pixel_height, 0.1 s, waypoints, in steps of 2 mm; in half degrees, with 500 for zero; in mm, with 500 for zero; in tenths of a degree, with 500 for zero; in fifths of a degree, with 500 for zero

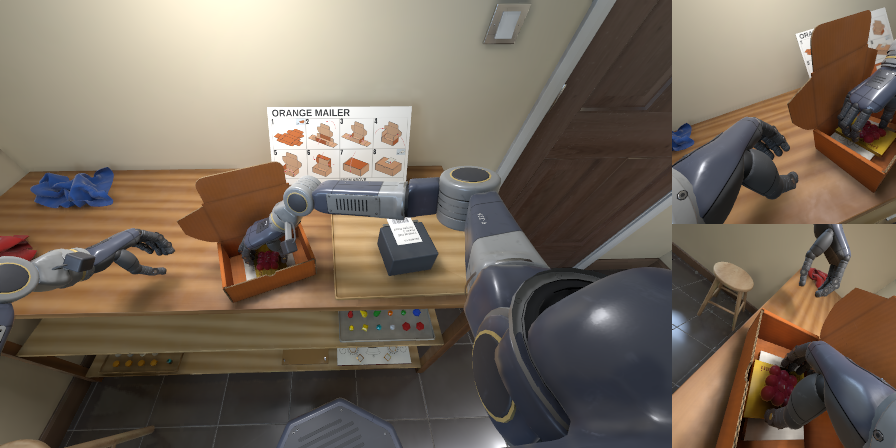R -177 571 377, 0 100 0, -100 0 -3, 68, tips 15 5 125, 21 88 125, 4 89 126, -12 89 122, -27 91 109. L -386 496 326, 41 90 17, 3 17 -98, 33, tips 15 -23 124, 21 -70 125, 4 -70 126, -12 -71 122, -27 -73 109. Base. Head -21 49. Camera 1414, 0 75 66, 100 0 0

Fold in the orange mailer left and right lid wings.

R266256426500501500501t500500500i500500500m500501500r499501500l500500500 L163259459500500500499t500500500i500500500m500500500r500500500l501501500 B500499500 E503500
